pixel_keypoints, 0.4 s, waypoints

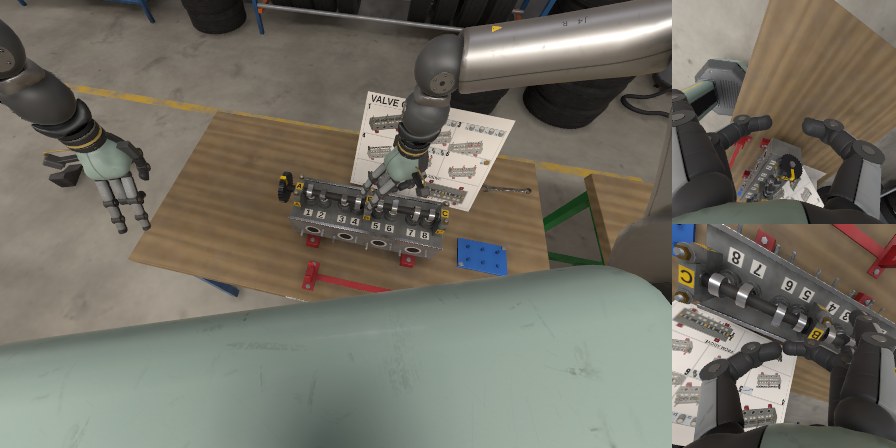R 151 -84 644, 0 45 89, -95 27 -13, 0, tips 0 -12 127, 23 78 145, 0 6 129, -23 78 145. L -426 -79 577, -1 44 90, -17 -88 44, 31, tips 0 28 128, 23 -102 130, 0 -20 130, -23 -102 129. Base. Camera 782, 0 -44 -90

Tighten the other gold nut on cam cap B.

R566403503559449503551453501t500502496i500518489m500496492r500517490 L267390500311434497308458503t500496501i500500500m500503499r500501501 B500500500
